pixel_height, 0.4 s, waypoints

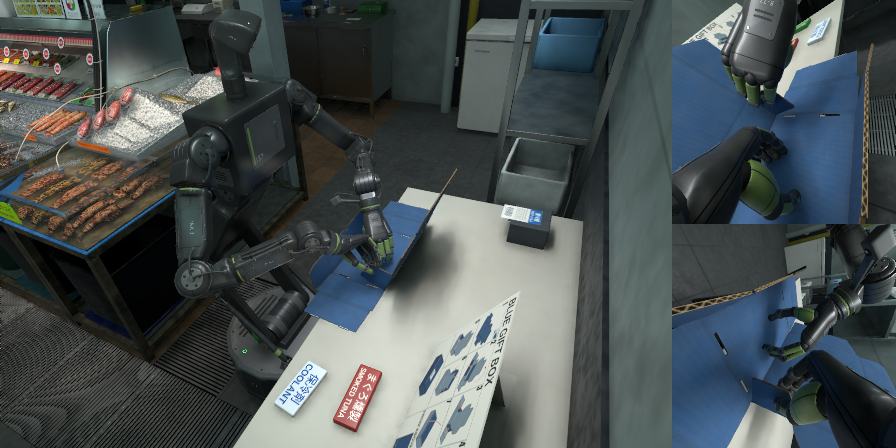R 40 798 844, 61 72 -33, 47 1 88, 0, tips 14 39 124, 22 52 125, 4 52 124, -13 49 122, -27 49 109. L 53 853 964, 0 100 0, -25 0 97, 53, tips 14 -16 123, 21 -84 125, 4 -84 125, -13 -85 122, -27 -87 110. Base. Camera 870, -4 60 80, 100 7 0

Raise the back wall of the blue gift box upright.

R366274036519509523500t505516494i499492497m500499500r502495498l500501500 L372255003502499500506t500505501i499501500m500499500r500500500l500500500 B500500500
